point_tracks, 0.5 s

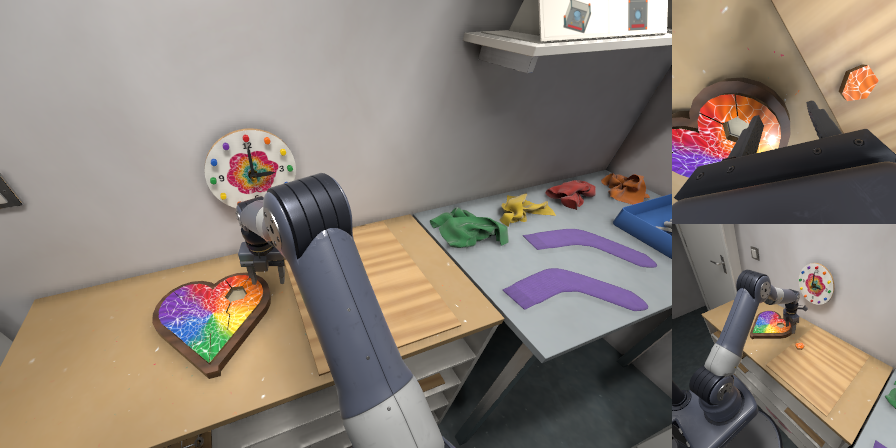R -186 151 833, 0 78 63, 100 -2 3, 65. Base. Camera 709, 0 -78 -63
0: (260.6, 246.1, 0.757)
1: (251.7, 278.4, 0.831)
2: (282.8, 277.6, 0.834)
base: (0.000, 0.000, 0.000)

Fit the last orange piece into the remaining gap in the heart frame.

0: (301.9, 246.3, 0.764)
1: (290.6, 283.6, 0.824)
2: (319.0, 272.9, 0.854)
